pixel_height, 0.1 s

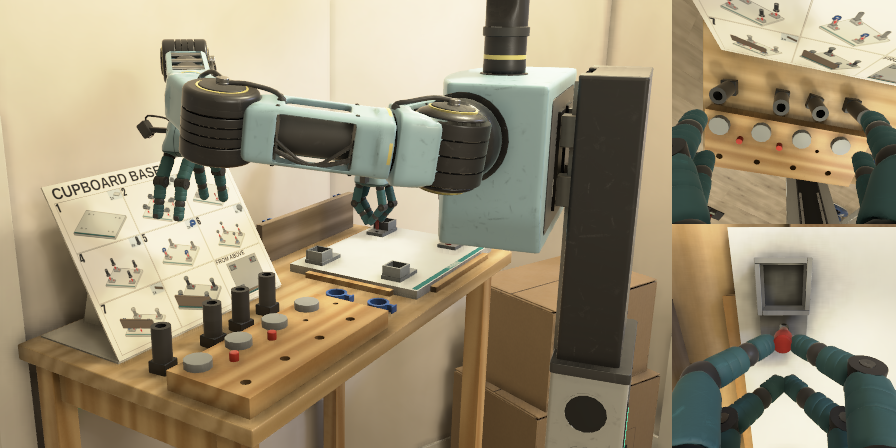R 87 480 1770, 0 100 0, 84 0 -54, 9, tips 19 -13 131, 19 12 130, -19 5 130, -19 -6 130. L -229 304 1217, 0 100 0, 38 0 92, 112, tips 19 66 131, 19 -66 131, -19 -66 131, -19 66 131. Base. Camera 512, 0 27 96, 100 0 0

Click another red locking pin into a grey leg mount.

R372218028500500500491t500510496i500484493m500485493r500514493 L191201208 B500500500
